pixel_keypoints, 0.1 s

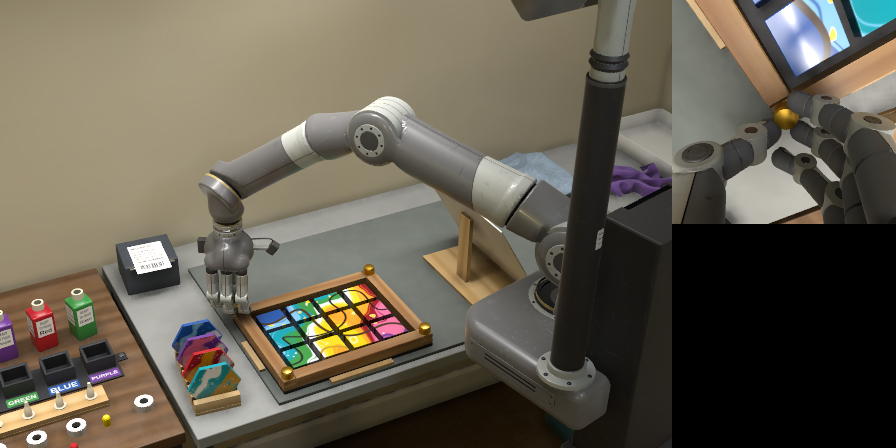R -217 162 2214, 1 85 53, -12 52 -84, 8, tips 0 -15 174, 30 11 178, 0 16 178, -30 -1 173. Base. Camera 1363, -1 -85 -52

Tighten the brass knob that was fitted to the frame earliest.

R395545501399612500397619503t500520491i500486494m500485494r500500500 B500500500
